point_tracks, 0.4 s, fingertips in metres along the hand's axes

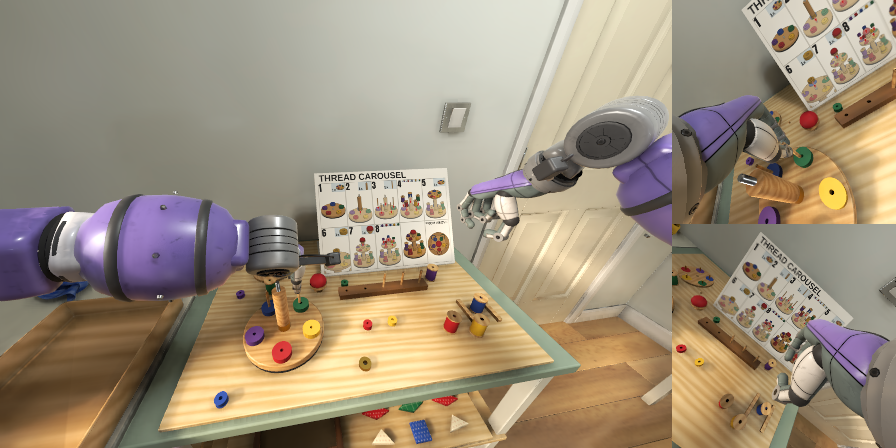R 279 19 439, 0 88 48, -31 -45 84, 12, tips 17 28 106, 18 66 108, 6 43 74, -10 40 66. L -85 135 494, 0 84 55, 15 54 -83, 0, tips 15 -40 125, 16 -57 126, 6 -44 70, -10 -40 63. Base. Head -8 29. Camera 459, 0 -88 -48
0: (498.5, 172.2, 0.382)
1: (484.5, 236.8, 0.426)
2: (470.6, 228.7, 0.453)
3 thumb: (0.017, 0.028, 0.106)
4 index: (0.018, 0.066, 0.108)
5 middle: (0.006, 0.043, 0.074)
6 ring: (-0.010, 0.040, 0.066)
10: (290.5, 241.2, 0.429)
11: (296.4, 287.8, 0.486)
12: (296.4, 280.8, 0.503)
13 thumb: (0.015, -0.040, 0.125)
14 index: (0.016, -0.057, 0.126)
15 middle: (0.006, -0.044, 0.070)
16 ring: (-0.010, -0.040, 0.063)
base: (0.000, 0.000, 0.000)
head: (-0.148, 0.500)

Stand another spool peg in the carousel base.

0: (498.4, 172.2, 0.382)
1: (484.5, 236.7, 0.426)
2: (470.5, 228.6, 0.453)
3 thumb: (0.017, 0.027, 0.106)
4 index: (0.017, 0.066, 0.108)
10: (292.4, 241.0, 0.433)
11: (298.0, 287.3, 0.490)
12: (297.9, 280.4, 0.506)
13 thumb: (0.015, -0.045, 0.123)
14 index: (0.017, -0.051, 0.124)
15 middle: (0.006, -0.044, 0.071)
